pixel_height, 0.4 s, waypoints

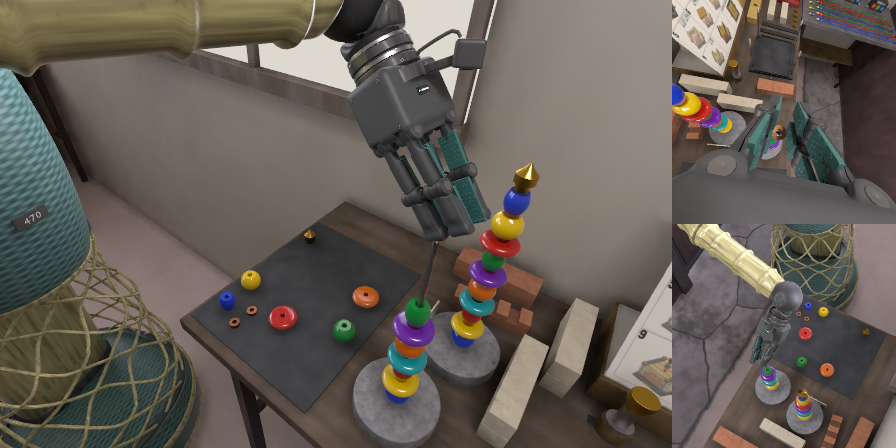R 120 211 291, 46 75 -48, -71 -1 -70, 18. Camera 605, 2 61 79, 100 -3 0

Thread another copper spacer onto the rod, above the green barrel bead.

R442248349500500500494
